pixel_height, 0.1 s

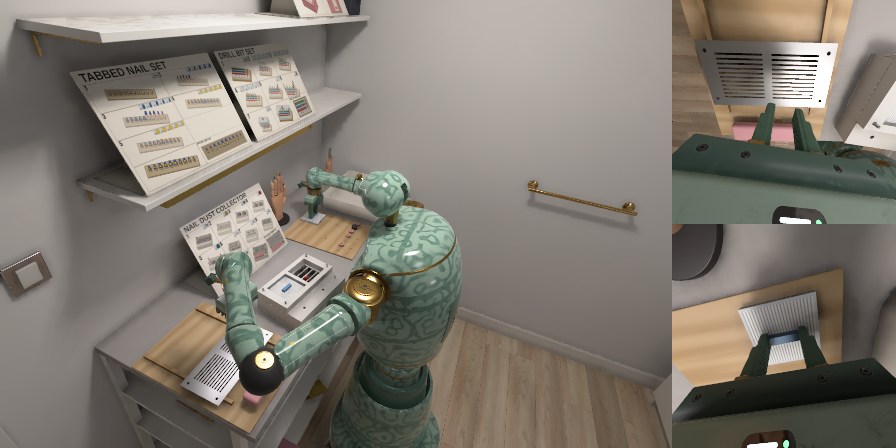R -50 937 1507, 0 100 -1, 40 1 91, 39. L -223 823 704, 0 100 -1, 59 1 81, 25. Base. Camera 971, 4 55 84, 100 -7 0

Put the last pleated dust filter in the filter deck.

R312212043500500500462 B500500500
